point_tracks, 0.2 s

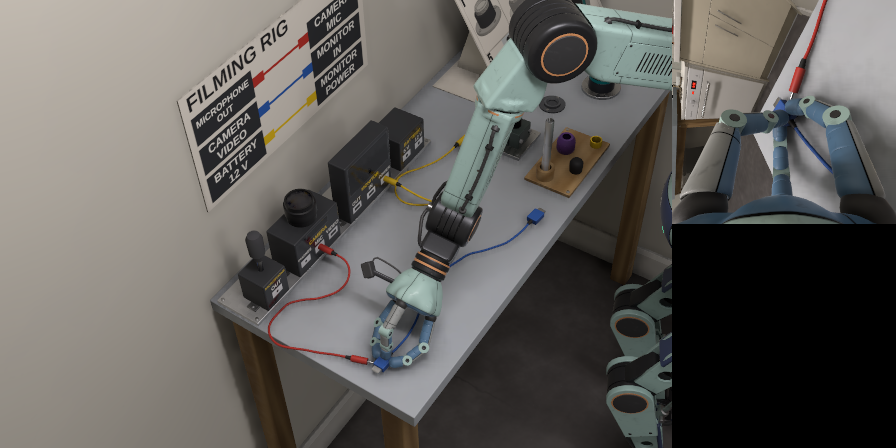R 82 216 1562, -44 90 1, 43 21 88, 6, tips 0 -3 138, 15 2 144, -15 3 144. Base. Camera 1309, -9 -68 -73
0: (417.5, 289.5, 1.561)
1: (381.8, 354.3, 1.550)
2: (388.0, 355.7, 1.573)
3: (0.000, -0.003, 0.138)
4: (0.015, 0.002, 0.144)
5: (-0.015, 0.003, 0.144)
base: (0.000, 0.000, 0.000)

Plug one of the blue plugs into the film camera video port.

0: (417.4, 289.4, 1.561)
1: (380.7, 354.1, 1.547)
2: (388.9, 355.8, 1.577)
3: (0.000, 0.006, 0.132)
4: (-0.018, -0.010, 0.118)
5: (0.018, -0.009, 0.120)
base: (0.000, 0.000, -0.001)
